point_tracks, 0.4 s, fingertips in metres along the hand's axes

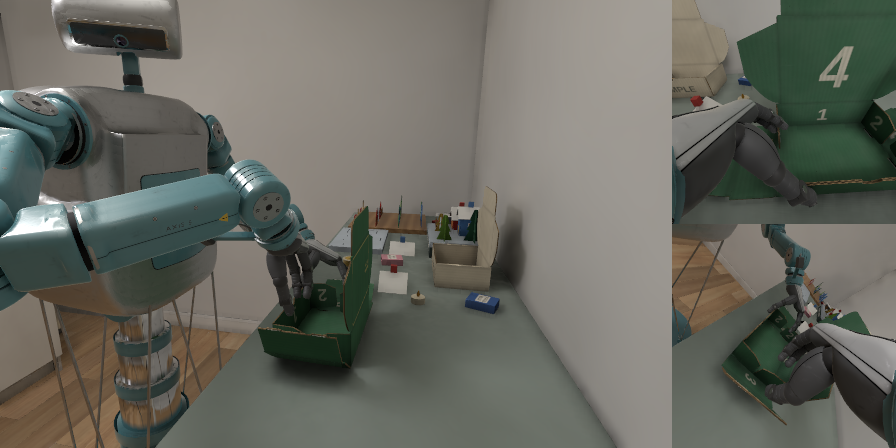R -68 123 613, 12 96 24, 22 -26 94, 42, tips 15 19 124, 21 76 125, 4 76 125. L -23 160 876, -1 90 -44, -100 -3 -5, 96, tips 15 16 121, 23 -92 126, 1 -103 125. Base. Camera 412, 1 -97 -23
0: (282.5, 227.8, 0.585)
1: (287.3, 306.4, 0.584)
2: (299.6, 289.5, 0.643)
3 thumb: (0.015, 0.019, 0.124)
4 index: (0.021, 0.076, 0.125)
5 middle: (0.004, 0.076, 0.125)
10: (326.1, 244.0, 0.929)
11: (300.5, 290.3, 0.873)
12: (349.7, 291.5, 0.879)
13 thumb: (0.015, 0.016, 0.121)
14 index: (0.023, -0.092, 0.126)
15 middle: (0.001, -0.103, 0.125)
base: (0.000, 0.000, 0.000)

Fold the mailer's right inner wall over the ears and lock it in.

0: (257.7, 248.9, 0.528)
1: (267.3, 337.3, 0.519)
2: (283.6, 316.5, 0.579)
3 thumb: (0.015, 0.018, 0.124)
4 index: (0.021, 0.075, 0.125)
10: (326.8, 245.1, 0.930)
11: (300.7, 291.1, 0.873)
12: (349.8, 293.0, 0.880)
13 thumb: (0.016, 0.016, 0.121)
14 index: (0.021, -0.096, 0.126)
15 middle: (0.004, -0.096, 0.125)
